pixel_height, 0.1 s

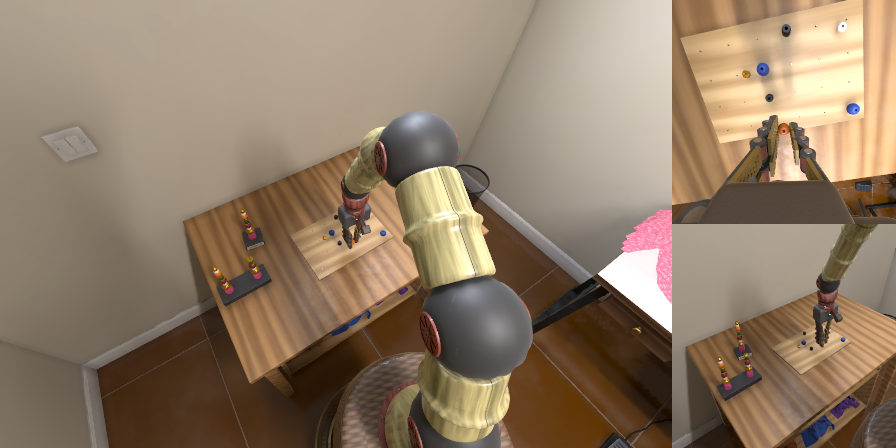R 58 889 571, 0 100 0, 91 0 42, 17. Base. Camera 977, 0 81 58, 100 0 0

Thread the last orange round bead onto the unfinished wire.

R337238113499498500492 B500500500
